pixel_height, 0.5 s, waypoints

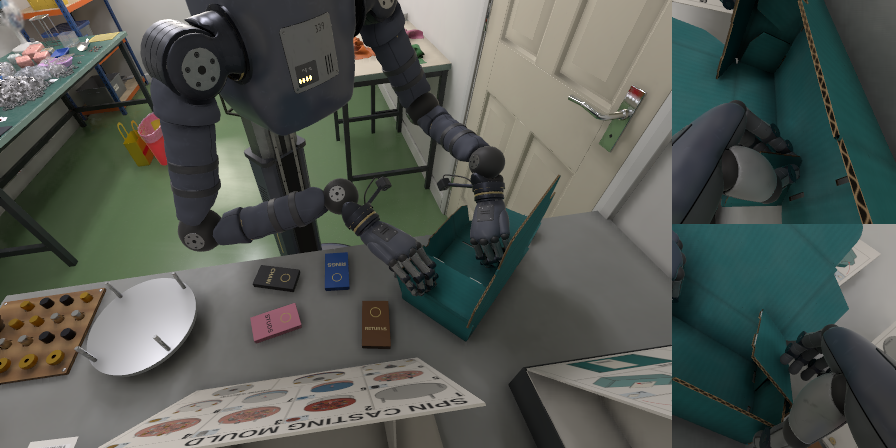R 111 554 376, 33 88 -34, 61 -48 -63, 72, tips 15 -2 124, 20 86 125, 4 82 125, -13 82 122, -28 85 109. L 299 615 452, 33 88 -33, 50 14 86, 0, tips 17 -40 124, 22 -52 125, 2 -48 124, -12 -46 121, -27 -50 108. Base. Camera 634, -6 71 70, 100 9 0

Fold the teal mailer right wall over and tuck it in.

R419279076499489500487t501514501i501490500m500494499r500495500l500493500 L488265001503500501500t504465481i498519491m503509495r501502499l500500500 B500500500
